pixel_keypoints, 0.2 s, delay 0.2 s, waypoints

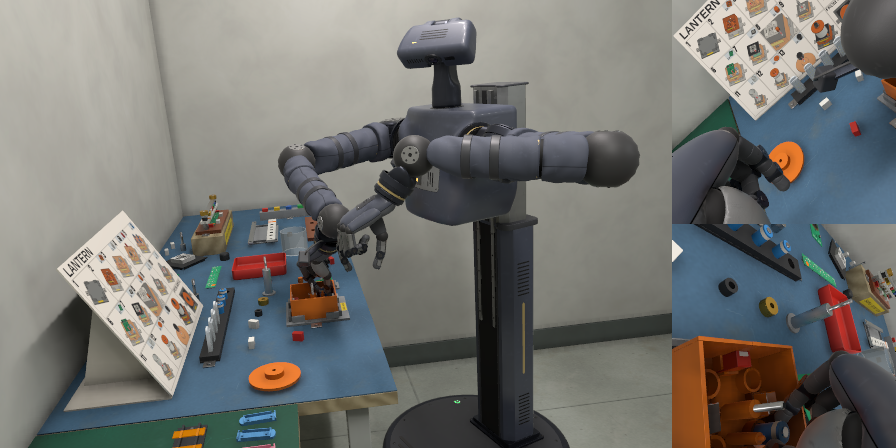R -32 151 1398, 30 82 49, -77 -10 64, 5, tips 13 35 124, 16 63 125, 6 45 62, -10 43 56, -22 42 50. L 49 73 1110, 8 96 26, 100 -8 -3, 22, tips 15 -21 124, 15 -74 126, 6 -43 74, -10 -40 66, -21 -39 59. Base. Camera 555, -9 -96 -26

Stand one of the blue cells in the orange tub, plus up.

R469530498491593497481589500t500496500i500503499m500500500r500499500l501499501 L521464500538556501512558500t500500500i500500500m500500500r500500499l500500500 B500500500
